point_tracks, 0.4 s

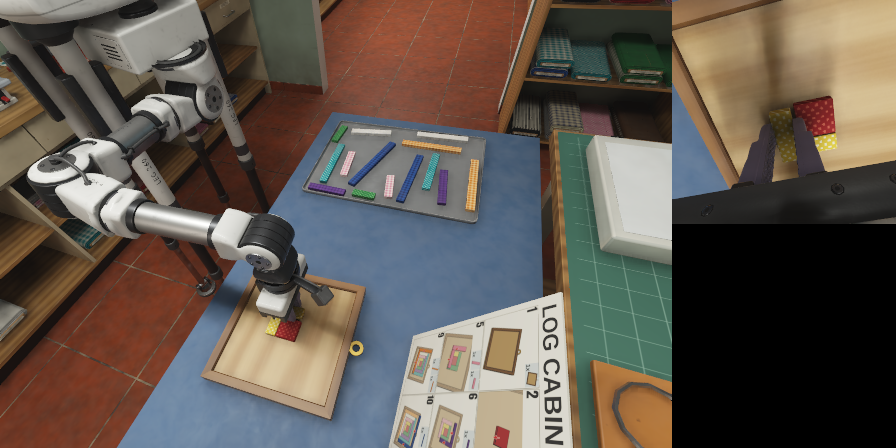R -85 167 647, 6 63 77, -28 75 -59, 20. Base. Camera 638, -9 -64 -77
0: (280.1, 277.1, 0.554)
1: (295.4, 298.8, 0.659)
2: (288.0, 317.3, 0.635)
base: (0.000, 0.000, 0.000)

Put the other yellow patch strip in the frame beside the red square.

0: (279.8, 279.1, 0.557)
1: (295.9, 298.2, 0.664)
2: (286.7, 321.4, 0.634)
